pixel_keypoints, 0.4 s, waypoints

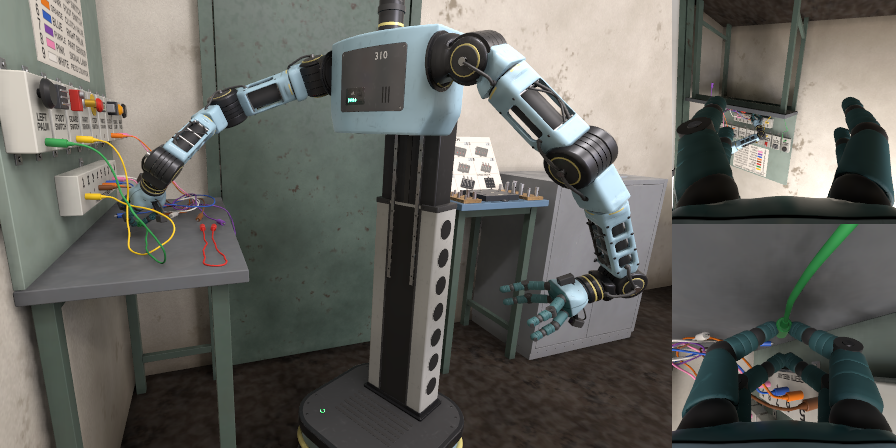R -534 -20 1025, -60 53 60, -62 16 -77, 8, tips 19 -12 129, 19 12 129, -19 6 127, -19 -4 126. L 407 192 846, -93 35 11, 2 36 -93, 112, tips 19 66 131, 19 -66 131, -19 -66 131, -19 66 131. Base. Camera 1101, 2 -97 -24

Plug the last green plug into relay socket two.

R334435532308476493304479495t500522489i500468479m500475483r500524483 L736601500697655500669604500t500500500r500500500 B500500500
